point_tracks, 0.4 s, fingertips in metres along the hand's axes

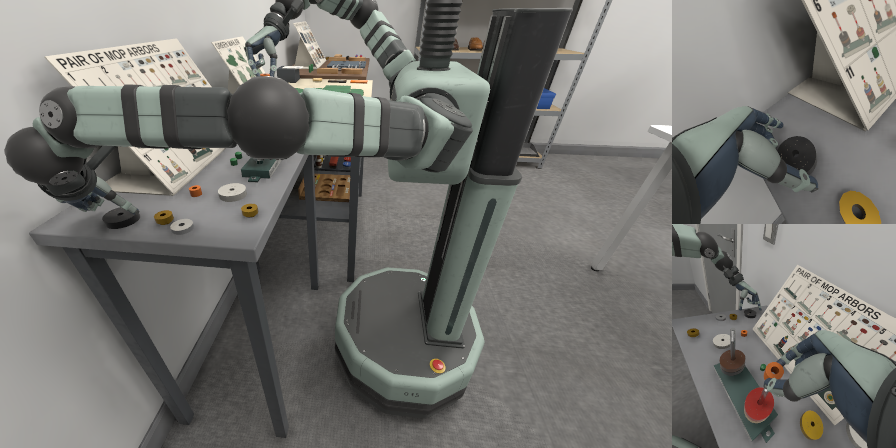R -178 -367 748, 15 98 11, -95 18 -27, 11, tips 12 20 104, 13 51 105, 5 38 53, -9 35 47. L -411 -35 562, 18 45 88, 93 20 -30, 57, tips 13 8 104, 13 -86 105, 5 -37 62, -8 -34 56. Base. Camera 1150, 0 -82 -57
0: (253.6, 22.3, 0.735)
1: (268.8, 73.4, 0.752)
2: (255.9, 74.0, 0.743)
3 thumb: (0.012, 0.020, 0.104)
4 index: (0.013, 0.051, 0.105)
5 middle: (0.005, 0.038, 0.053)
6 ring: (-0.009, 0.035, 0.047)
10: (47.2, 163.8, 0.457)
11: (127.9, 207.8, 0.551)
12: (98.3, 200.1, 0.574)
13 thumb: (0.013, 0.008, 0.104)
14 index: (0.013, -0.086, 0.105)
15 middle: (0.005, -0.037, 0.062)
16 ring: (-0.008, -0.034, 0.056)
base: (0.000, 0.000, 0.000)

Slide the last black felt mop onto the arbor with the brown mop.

0: (254.0, 25.1, 0.739)
1: (266.8, 76.0, 0.754)
2: (258.6, 76.4, 0.749)
3 thumb: (0.014, 0.031, 0.102)
4 index: (0.015, 0.041, 0.102)
6 ring: (-0.009, 0.036, 0.047)
10: (47.0, 164.0, 0.457)
11: (127.8, 207.9, 0.551)
12: (98.3, 200.3, 0.574)
14 index: (0.013, -0.086, 0.104)
